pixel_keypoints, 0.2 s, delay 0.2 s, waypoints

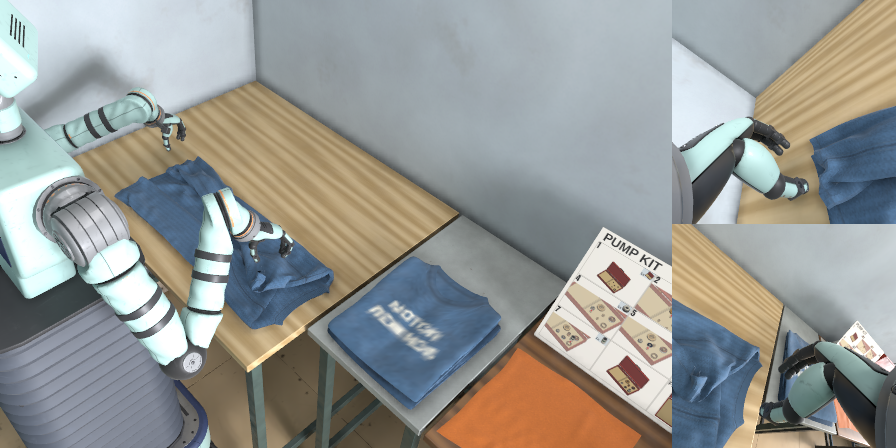R -146 67 1336, -5 72 69, 91 -25 32, 45, tips 13 11 104, 17 68 105, 4 68 105. L -467 -237 1758, -5 72 70, -43 61 -66, 44, tips 13 -11 105, 18 -68 106, 3 -68 105. Base. Camera 1174, 5 -72 -69

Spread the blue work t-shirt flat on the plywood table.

R431485508421548509444539506t500506500i500494500m500495500 L334325500335385503346371498t500492500i500508499m500507500 B501500500
